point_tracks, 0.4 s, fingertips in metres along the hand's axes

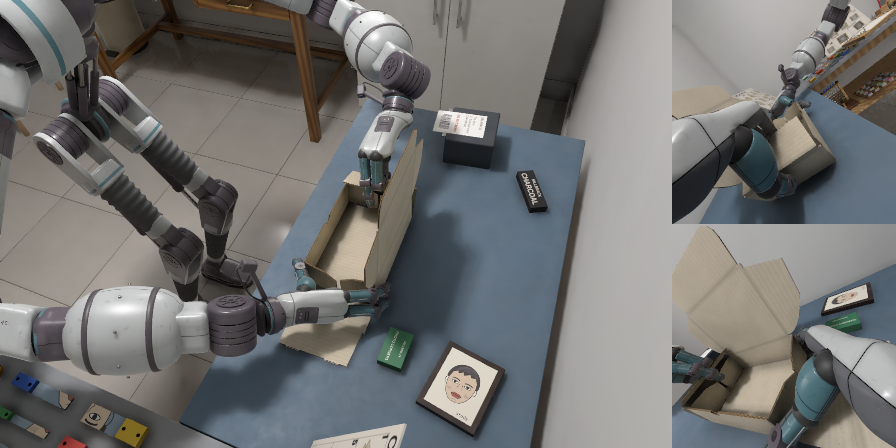R 12 100 1016, 34 -37 86, 93 28 -24, 119, tips 20 -35 139, 29 150 139, 6 148 143. L 86 -70 1102, 3 89 46, 40 -43 81, 33, tips 19 -21 153, 22 -95 155, 8 -54 93. Base. Camera 881, -8 -63 -78
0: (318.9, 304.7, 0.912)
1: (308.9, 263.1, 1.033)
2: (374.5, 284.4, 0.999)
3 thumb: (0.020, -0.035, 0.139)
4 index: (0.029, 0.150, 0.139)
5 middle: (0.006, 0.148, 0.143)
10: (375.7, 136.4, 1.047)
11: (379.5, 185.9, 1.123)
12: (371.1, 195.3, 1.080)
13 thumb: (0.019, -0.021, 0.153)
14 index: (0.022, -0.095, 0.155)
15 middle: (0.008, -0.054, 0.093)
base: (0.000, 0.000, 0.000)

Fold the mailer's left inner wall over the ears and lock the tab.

0: (319.5, 303.7, 0.914)
1: (310.3, 262.3, 1.035)
2: (375.5, 284.3, 1.000)
3 thumb: (0.022, -0.031, 0.142)
4 index: (0.030, 0.148, 0.141)
5 middle: (0.006, 0.147, 0.143)
10: (368.7, 151.7, 1.033)
11: (375.7, 195.2, 1.118)
12: (372.7, 201.0, 1.104)
13 thumb: (0.026, -0.050, 0.148)
14 index: (0.023, -0.081, 0.153)
15 middle: (0.008, -0.054, 0.094)
